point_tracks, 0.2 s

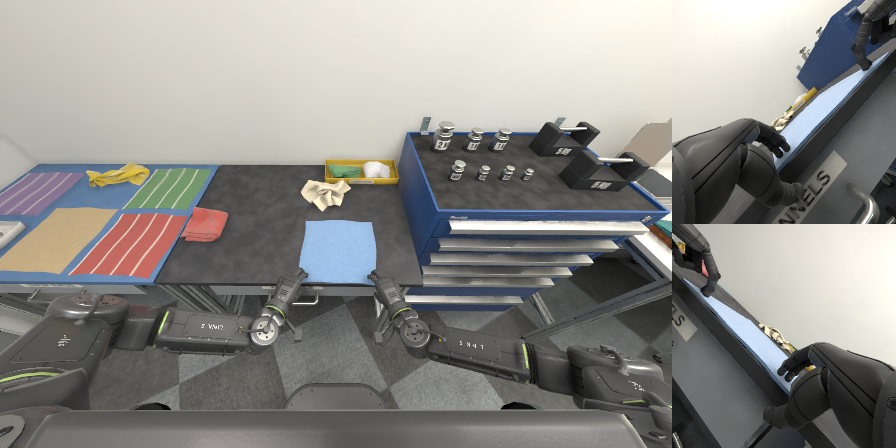R 117 189 687, -18 10 98, -25 -97 6, 41, tips 12 13 105, 20 67 106, 6 67 106, -8 34 55, -18 33 50. L -106 185 690, 17 11 98, -25 97 -6, 41, tips 12 -13 104, 20 -66 105, 5 -67 105, -8 -34 55, -18 -33 50. Base. Head 0 50. Camera 1447, 0 -64 -77
0: (389.4, 292.6, 0.569)
1: (375.9, 294.6, 0.685)
2: (370.7, 274.9, 0.689)
3: (0.012, 0.013, 0.105)
4: (0.020, 0.067, 0.106)
5: (0.006, 0.067, 0.106)
6: (-0.008, 0.034, 0.055)
7: (-0.018, 0.033, 0.050)
10: (285.2, 290.4, 0.572)
11: (297.8, 292.8, 0.688)
12: (303.0, 273.4, 0.692)
13: (0.012, -0.013, 0.104)
14: (0.020, -0.066, 0.105)
15: (0.005, -0.067, 0.105)
16: (-0.008, -0.034, 0.055)
17: (-0.018, -0.033, 0.050)
base: (0.000, 0.000, 0.000)
head: (-0.001, 0.874)

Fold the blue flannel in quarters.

0: (390.1, 296.9, 0.563)
1: (376.2, 298.1, 0.678)
2: (371.1, 278.5, 0.682)
3: (0.013, 0.013, 0.105)
4: (0.019, 0.066, 0.105)
5: (0.006, 0.066, 0.105)
7: (-0.017, 0.033, 0.050)
10: (284.5, 294.9, 0.564)
11: (297.4, 296.6, 0.680)
12: (302.7, 277.0, 0.684)
15: (0.005, -0.066, 0.105)
16: (-0.008, -0.034, 0.056)
17: (-0.017, -0.033, 0.050)
head: (0.001, 0.874)
